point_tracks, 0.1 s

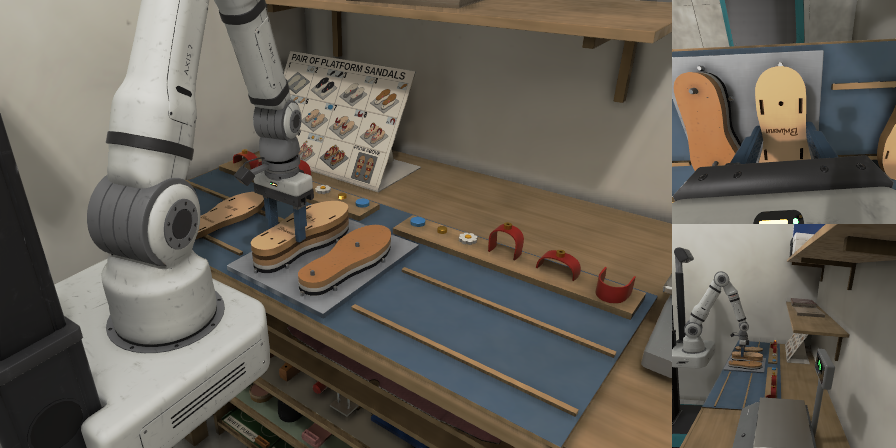R -96 11 1156, 3 88 48, -79 -27 55, 60. Base. Camera 1390, -3 -88 -48
0: (281.0, 171.9, 1.098)
1: (301.3, 234.4, 1.134)
2: (270.9, 223.1, 1.178)
base: (0.000, 0.000, 0.000)

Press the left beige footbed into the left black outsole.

0: (280.6, 174.5, 1.101)
1: (299.4, 236.0, 1.139)
2: (272.9, 226.1, 1.178)
